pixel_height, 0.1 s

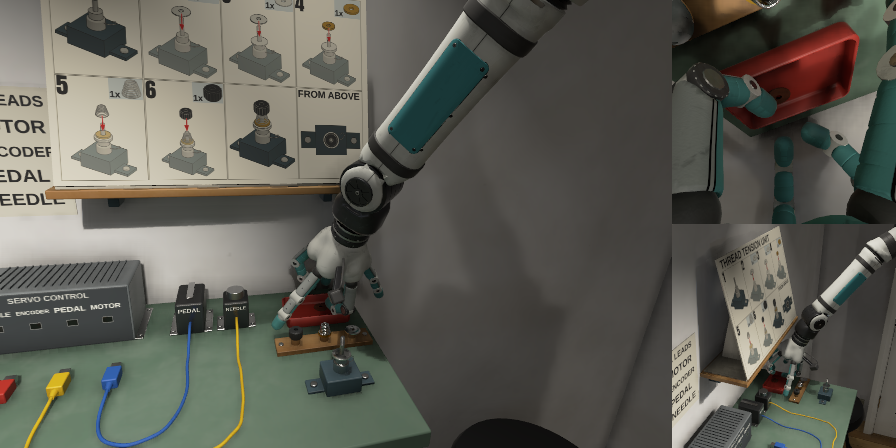R -8 332 610, -25 89 38, -50 -45 74, 31, tips 0 -24 133, 102 -33 138, 14 19 133, -14 19 133, -102 -33 138. Camera 368, 2 31 95, 100 -5 0

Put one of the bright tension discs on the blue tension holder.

R322292037500500500501t500499500i510496493m501501500r499501500l491498492
